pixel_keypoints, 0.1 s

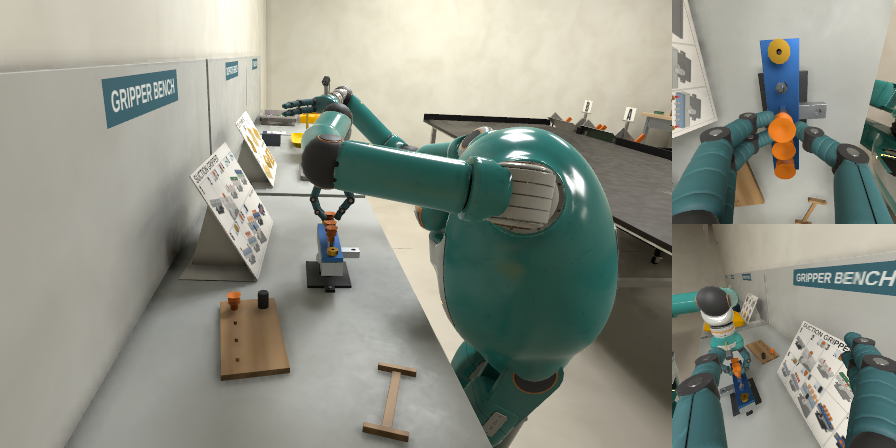R -76 -317 1288, -41 42 -81, -91 -22 35, 126, tips 0 -75 146, 12 74 147, -12 74 147. L -13 -26 1131, -6 94 33, 100 7 0, 18, tips 0 18 145, 12 -18 147, -12 -17 146. Base. Camera 536, 5 -94 -35

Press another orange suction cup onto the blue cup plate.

R490321500 L497418502498488502489487502t500491497i500507497m500506498 B500500500
